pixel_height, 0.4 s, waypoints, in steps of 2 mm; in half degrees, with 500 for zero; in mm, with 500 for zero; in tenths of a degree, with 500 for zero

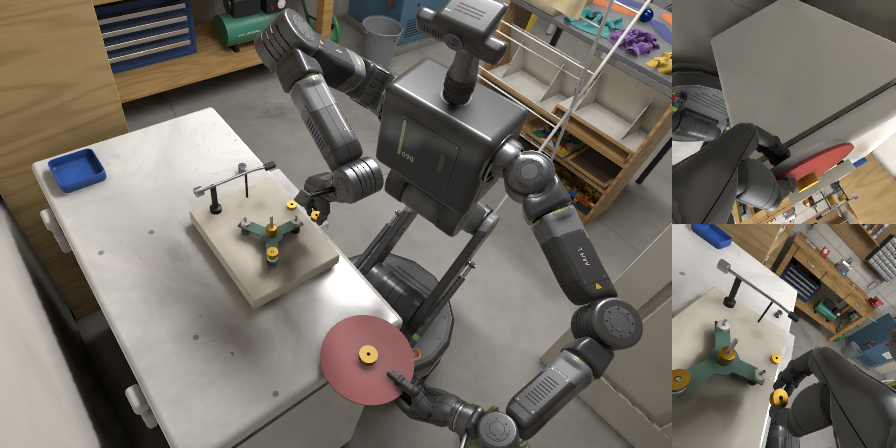R 39 782 702, 0 100 0, -47 0 88, 16, tips 16 30 125, 24 61 126, 6 61 125, -10 43 56, -22 42 51. L 204 900 386, -75 -24 62, 18 -97 -15, 10, tips 15 -35 124, 24 -60 125, 6 -60 125, -10 -43 56, -22 -41 51. Base. Camera 1756, 8 75 65, 99 -10 0

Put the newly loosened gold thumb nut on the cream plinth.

R320219480500598500485t502513497i498491497m500496499r500499501l500500500 L389376429501500501490t507455472i495530484m498526484r500500500l501501501
